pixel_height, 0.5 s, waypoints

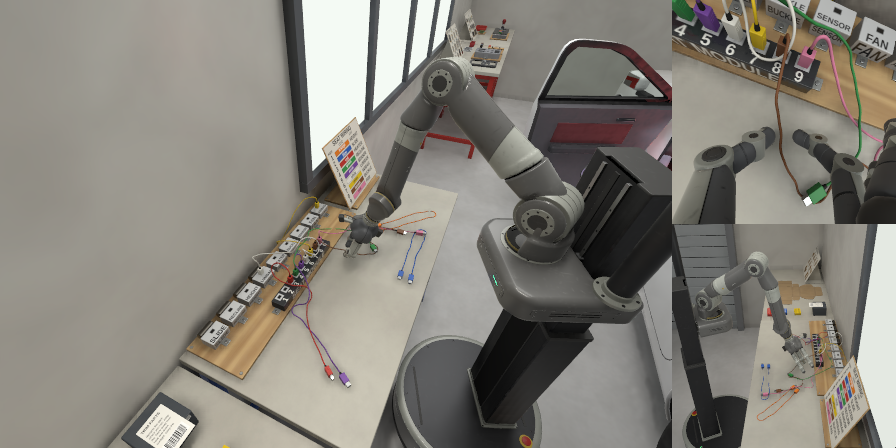R 41 892 903, -40 90 16, 16 -10 98, 23, tips 0 -24 176, 30 124 157, 0 22 178, -30 125 157. Base. Camera 951, 0 65 76, 100 1 0

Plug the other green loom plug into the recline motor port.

R347252031500500500499t500500500m500500500r500501500 B500500500
